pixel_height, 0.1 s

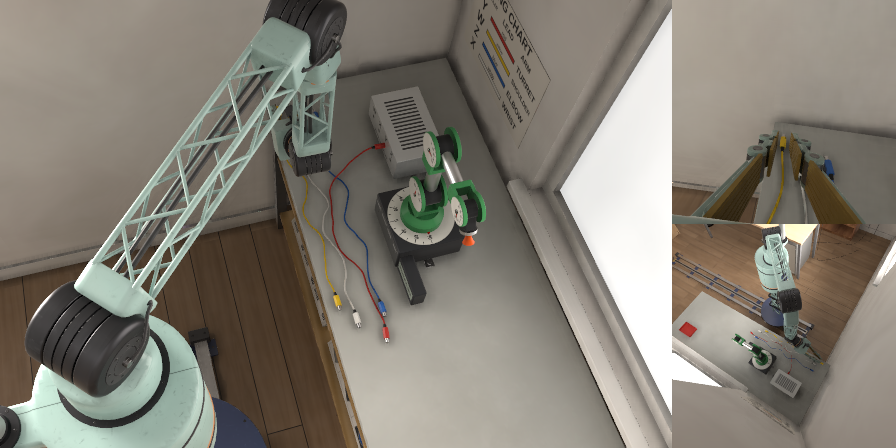R -69 1651 1237, -23 56 80, 96 0 28, 23. Base. Camera 1718, 4 88 47, 100 -5 0

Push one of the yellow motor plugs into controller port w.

R281111061500499501500 B500500500
